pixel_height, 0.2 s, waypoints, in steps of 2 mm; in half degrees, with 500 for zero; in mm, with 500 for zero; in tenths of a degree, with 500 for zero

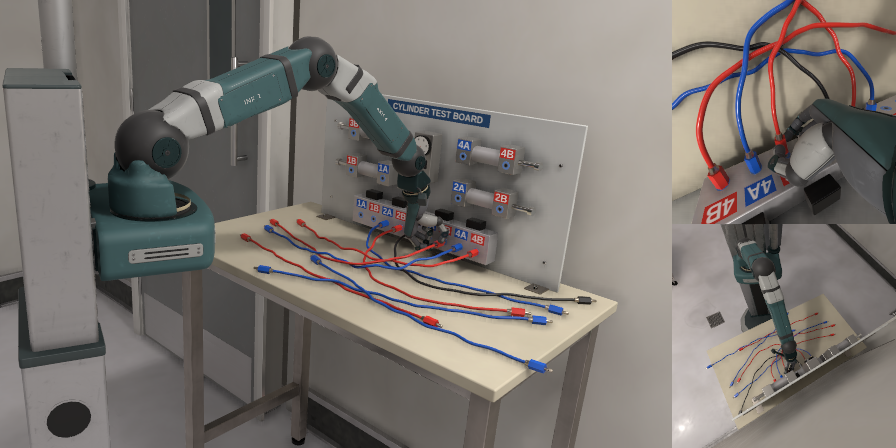R 281 499 1427, 81 59 3, -55 74 39, 3, tips 20 34 107, 18 60 107, 7 45 62. Base. Camera 1396, 2 31 95, 100 -5 0

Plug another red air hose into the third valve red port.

R441243448500500500497t501523484i505478484m500500500 B501500501
